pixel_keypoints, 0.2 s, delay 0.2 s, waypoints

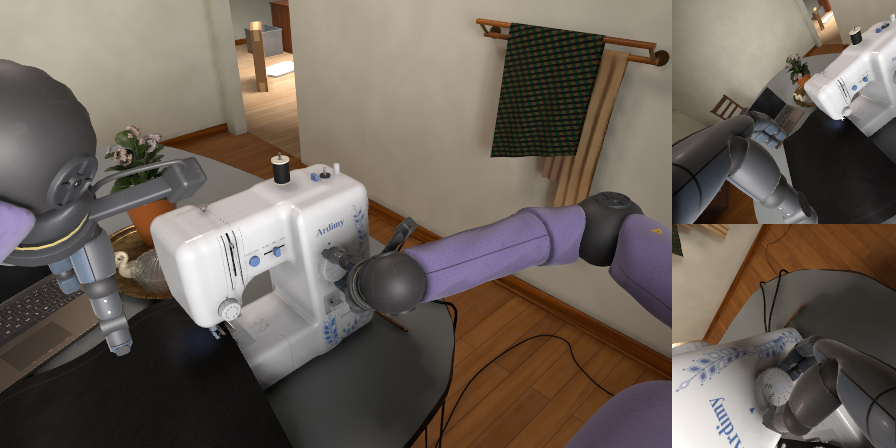R 3 68 745, -63 -31 71, 37 68 63, 47, tips 15 10 105, 26 73 107, 7 73 107. L -194 64 392, 4 84 54, 64 40 -66, 83, tips 17 11 104, 26 -92 107, 7 -92 107. Camera 643, -3 -84 -54

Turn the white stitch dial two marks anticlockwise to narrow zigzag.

R556614500495548506507579494t507517498i500484497m499488498 L209417500284667500245572500
